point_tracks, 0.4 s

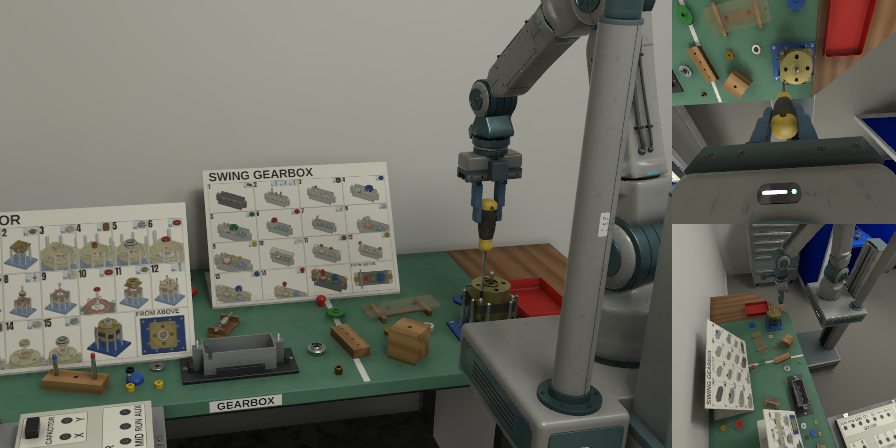R 288 -18 1643, 0 95 31, 96 -9 25, 31. Base. Camera 846, 2 -93 -36
0: (489.4, 152.2, 1.606)
1: (473.7, 214.9, 1.637)
2: (498.5, 212.6, 1.650)
base: (0.000, 0.000, 0.000)

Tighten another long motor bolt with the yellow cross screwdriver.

0: (487.6, 153.2, 1.601)
1: (483.6, 217.8, 1.623)
2: (488.0, 210.7, 1.660)
